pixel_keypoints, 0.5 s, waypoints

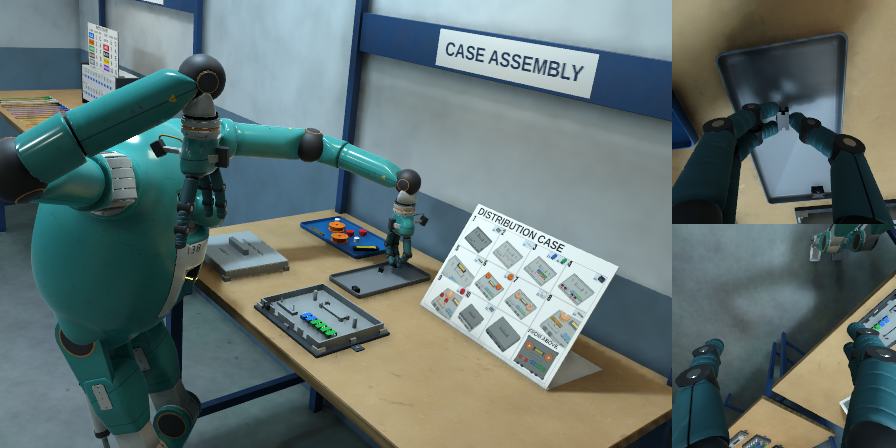R -223 -1 1100, -9 93 34, 19 -32 93, 126, tips 0 -75 146, 12 74 147, -12 74 147. L 174 106 1902, -9 93 35, 43 35 -83, 9, tips 0 14 145, 12 -13 146, -12 -12 146. Base. Camera 780, 9 -93 -34

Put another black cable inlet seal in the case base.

R365391500i500500500m500500500 L518501418514568421514563419t500490496i500507498m500507497 B500500500
